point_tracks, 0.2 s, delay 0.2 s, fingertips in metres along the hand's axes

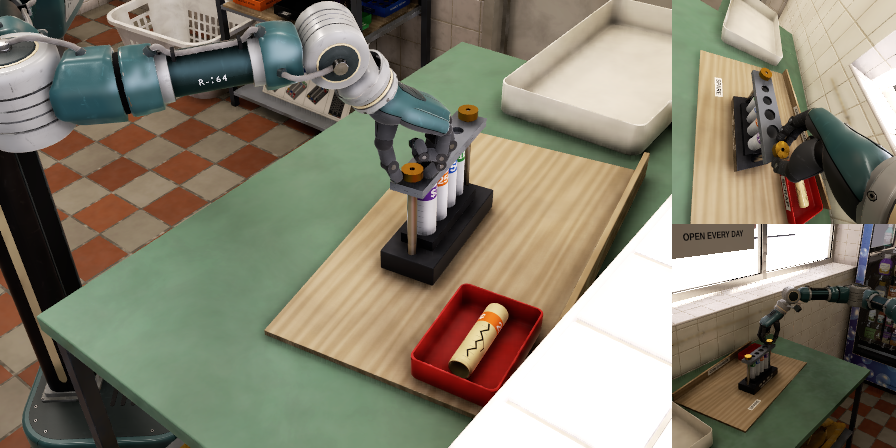R 93 -69 1008, 4 79 61, 93 -26 28, 25, tips 15 27 124, 24 67 125, 6 67 125, -10 40 66, -22 39 59. Base. Camera 748, -5 -79 -61
0: (412.0, 81.2, 0.935)
1: (393.9, 172.2, 1.002)
2: (426.2, 163.6, 1.014)
3 thumb: (0.015, 0.027, 0.124)
4 index: (0.024, 0.067, 0.125)
5 middle: (0.006, 0.067, 0.125)
6 ring: (-0.010, 0.040, 0.066)
7 little: (-0.022, 0.039, 0.059)
base: (0.000, 0.000, 0.000)

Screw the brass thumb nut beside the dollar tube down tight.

0: (412.3, 81.2, 0.935)
1: (404.8, 172.5, 1.001)
2: (417.6, 163.1, 1.016)
3 thumb: (0.016, 0.042, 0.121)
4 index: (0.023, 0.061, 0.124)
5 middle: (0.006, 0.060, 0.123)
6 ring: (-0.010, 0.040, 0.063)
7 little: (-0.021, 0.040, 0.057)
